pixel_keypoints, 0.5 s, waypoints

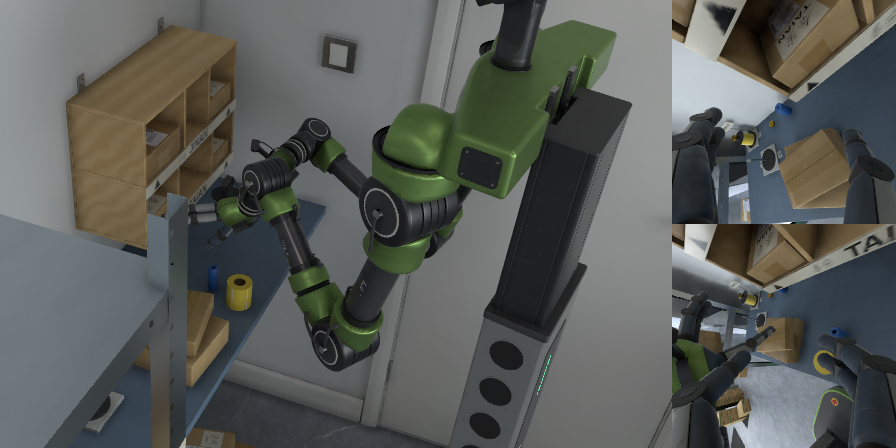R -204 -46 1896, -67 73 -14, -5 14 99, 73, tips 0 -46 145, 12 44 146, -12 45 147. L -305 19 1783, -89 37 26, 39 35 85, 126, tips 0 75 146, 12 -74 146, -12 -74 147. Base. Camera 1320, 11 -81 -57

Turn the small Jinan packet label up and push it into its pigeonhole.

R444409500407462498409472502t500500500i500500500m500500500 L386510487371555499334582493t500500500i500500500m500499500 B500500500
